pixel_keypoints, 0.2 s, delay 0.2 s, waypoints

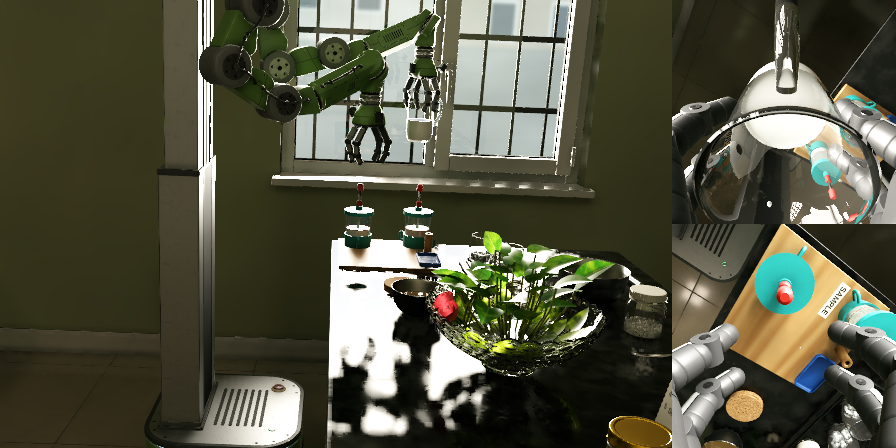R 89 -186 2058, -4 97 24, 81 -11 58, 62, tips 18 -39 147, 18 39 147, -18 39 147, -18 -39 147. L 268 -371 2308, -4 97 24, 50 23 -84, 65, tips 20 42 146, 18 -39 146, -18 -40 146, -18 43 146. Base. Camera 1354, 4 -97 -24

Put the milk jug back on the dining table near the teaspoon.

R536325496528392493540387499t500501500i500499500m500499500r500501500 L586265500590324502576321497t499468492i501547484m501547482r501451484 B500500500
